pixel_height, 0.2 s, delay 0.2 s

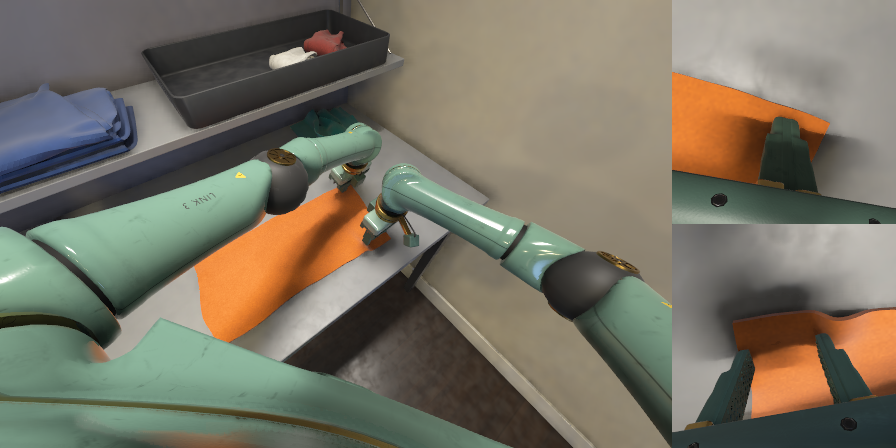R 104 538 354, -11 98 14, -77 0 -63, 54. L 22 548 533, -18 95 24, 77 -1 63, 0. Base. Head 17 54. Camera 566, 0 81 58, 100 0 0

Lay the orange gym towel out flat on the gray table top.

R374233027500500500500 L342184030500500500536 B500500500
